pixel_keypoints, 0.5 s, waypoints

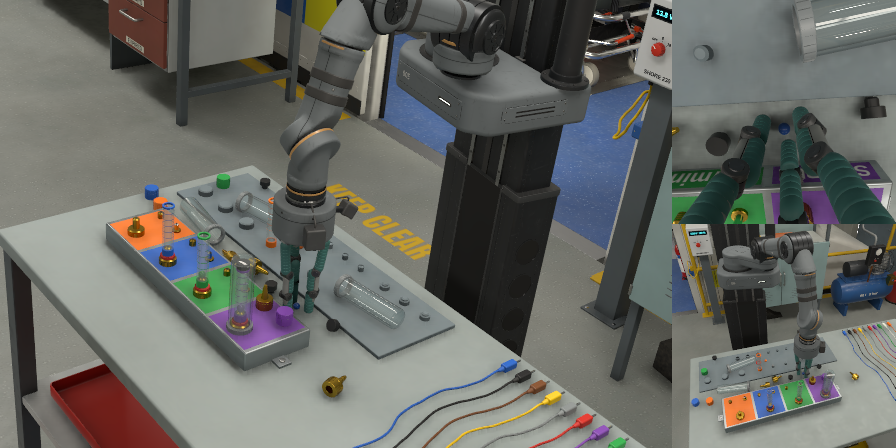R -66 131 1730, -9 86 50, 97 18 -15, 27. Base. Camera 990, 9 -86 -50

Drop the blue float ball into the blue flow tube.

R465524500451612499468617501 B500500500
